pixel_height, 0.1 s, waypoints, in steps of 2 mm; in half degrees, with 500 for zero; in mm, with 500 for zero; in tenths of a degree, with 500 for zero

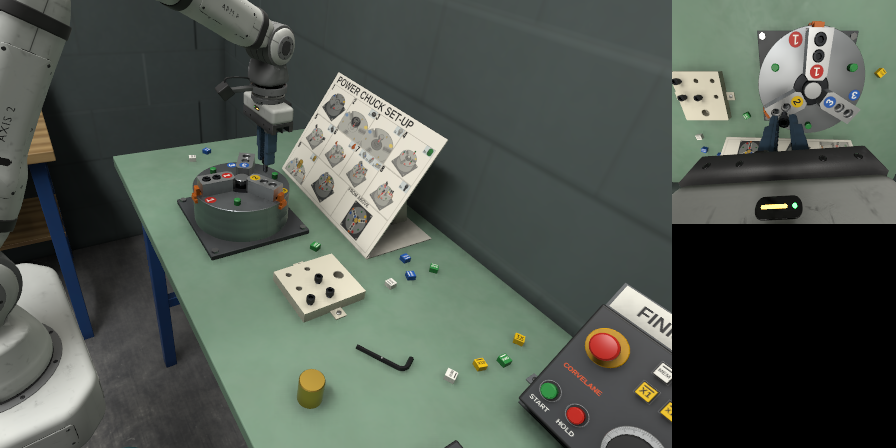R -92 431 825, 0 100 0, -62 0 79, 15. Base. Camera 1474, 7 58 81, 99 -12 0

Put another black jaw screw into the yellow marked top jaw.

R265160516501497499485 B500500500
